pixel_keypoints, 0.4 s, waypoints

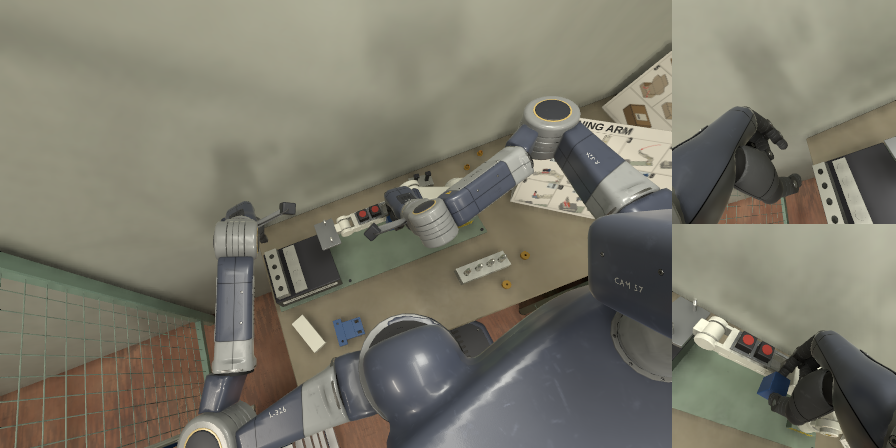R 141 -13 807, 7 41 91, -25 -88 41, 11, tips 15 28 124, 16 63 125, 6 45 63, -10 43 56, -22 42 51. L -183 15 790, 13 39 91, 50 77 -40, 21, tips 15 -22 125, 15 -73 126, 6 -43 74, -10 -41 66, -22 -39 59. Base. Camera 1065, -13 -39 -91

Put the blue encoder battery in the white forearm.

R550425530551468529548458523t502517495i502483494m500500500r500499500l500500500 L404475501427516502421499499t500501500i500500500m500500500r500500499l500500500 B500500500
